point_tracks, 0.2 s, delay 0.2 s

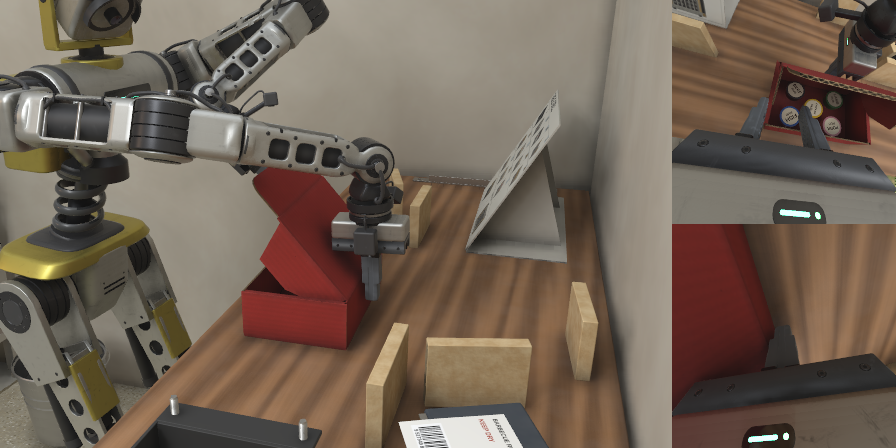R 57 104 1067, 4 94 33, 96 5 -27, 0. L -75 -61 1182, 71 70 4, -26 32 -91, 44. Base. Camera 515, 0 -94 -34
0: (369.4, 217.2, 1.027)
1: (365.3, 289.6, 1.069)
2: (377.9, 290.5, 1.064)
10: (241.9, 138.4, 1.177)
11: (285.7, 192.8, 1.153)
12: (297.5, 182.7, 1.211)
base: (0.000, 0.000, 0.000)

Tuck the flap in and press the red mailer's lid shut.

0: (369.2, 217.5, 1.027)
1: (365.3, 289.9, 1.069)
2: (378.1, 290.8, 1.064)
10: (216.8, 102.9, 1.109)
11: (253.7, 167.8, 1.079)
12: (273.6, 154.3, 1.161)
